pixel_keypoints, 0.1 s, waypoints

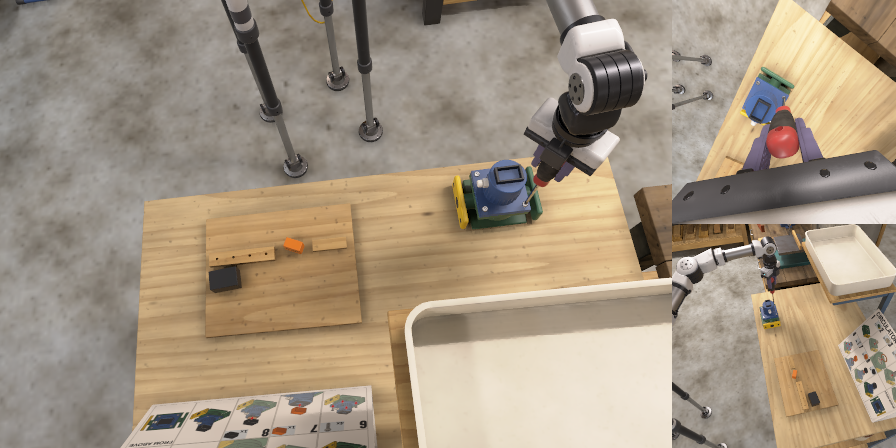R 341 -92 805, 11 33 94, 75 59 -29, 32. Base. Camera 995, -9 -33 -94

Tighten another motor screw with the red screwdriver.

R737356503704399501720428503 B500500500
